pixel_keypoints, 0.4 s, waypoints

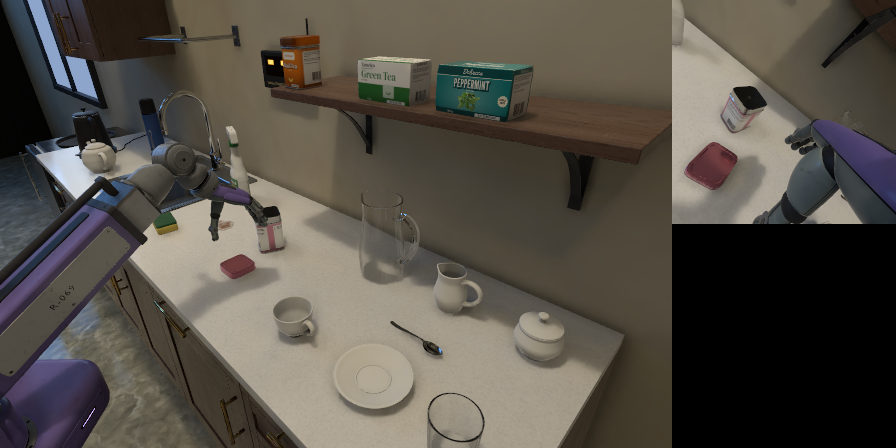R -237 8 969, 5 89 46, 78 -32 53, 93, tips 15 -10 122, 21 103 119, 4 105 123, -13 105 119, -28 102 98. Camera 619, -5 -88 -47

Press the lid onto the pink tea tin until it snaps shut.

R382432563371509559410487561t500500500
